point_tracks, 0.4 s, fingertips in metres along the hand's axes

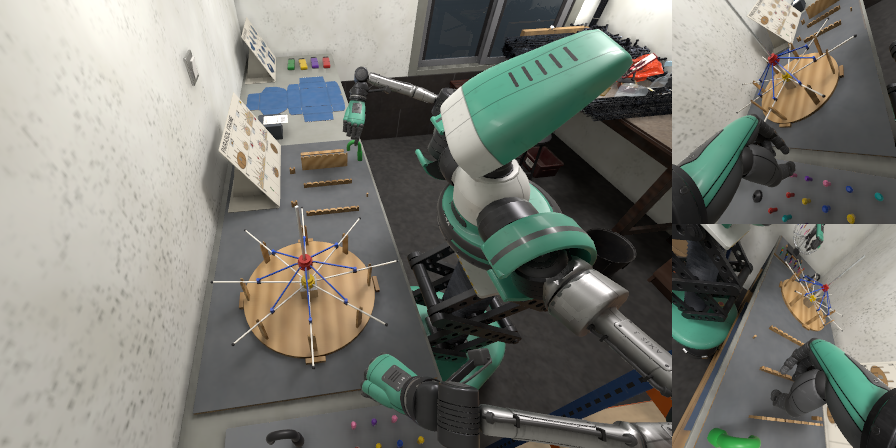R 78 -323 1208, -6 68 73, -14 72 -68, 15, tips 15 26 124, 16 68 125, 7 43 74, -10 40 66, -21 39 60. L 98 312 600, 2 69 73, 67 53 -52, 4, tips 15 -33 125, 15 -61 126, 7 -44 74, -10 -40 66, -21 -39 60. Base. Camera 826, -2 -69 -73
0: (359.2, 109.3, 1.120)
1: (355.9, 136.2, 1.220)
2: (355.0, 141.2, 1.196)
3 thumb: (0.015, 0.026, 0.124)
4 index: (0.016, 0.068, 0.125)
5 middle: (0.007, 0.043, 0.074)
6 ring: (-0.010, 0.040, 0.066)
7 little: (-0.021, 0.039, 0.060)
10: (394.1, 363.9, 0.513)
11: (391.4, 391.8, 0.594)
12: (381.8, 381.6, 0.606)
13 thumb: (0.015, -0.033, 0.125)
14 index: (0.015, -0.061, 0.126)
15 middle: (0.007, -0.044, 0.074)
16 ring: (-0.010, -0.040, 0.066)
17 little: (-0.021, -0.039, 0.060)
base: (0.000, 0.000, 0.000)

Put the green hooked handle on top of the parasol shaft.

0: (366.4, 107.0, 1.208)
1: (359.3, 132.6, 1.305)
2: (360.8, 137.1, 1.281)
3 thumb: (0.015, 0.025, 0.124)
4 index: (0.015, 0.068, 0.125)
5 middle: (0.007, 0.043, 0.075)
6 ring: (-0.010, 0.040, 0.067)
7 little: (-0.021, 0.039, 0.059)
10: (394.1, 363.9, 0.513)
11: (391.5, 391.8, 0.594)
12: (381.9, 381.7, 0.607)
15 middle: (0.007, -0.044, 0.073)
17 little: (-0.021, -0.039, 0.059)
